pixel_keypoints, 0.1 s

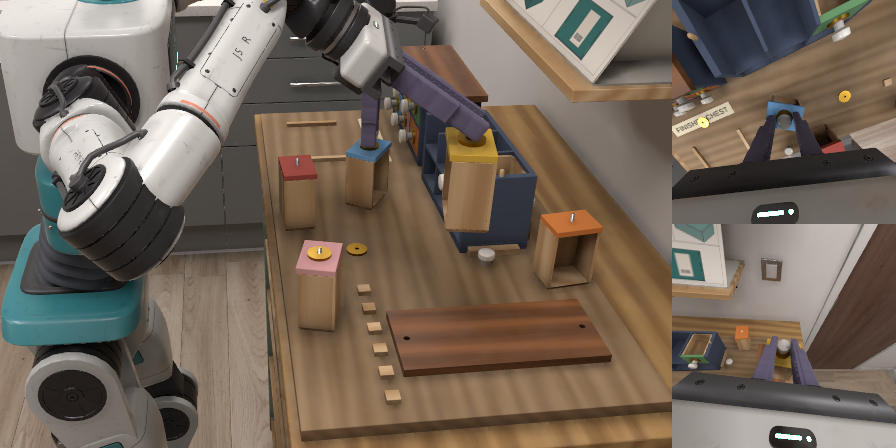R 150 -114 935, 81 50 30, 0 52 -85, 24. L 56 -148 1391, -1 86 51, -13 50 -86, 35. Base. Camera 724, 2 -86 -51

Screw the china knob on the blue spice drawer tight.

R549255500632339489635350511 L535259499536374500529353499 B500500500
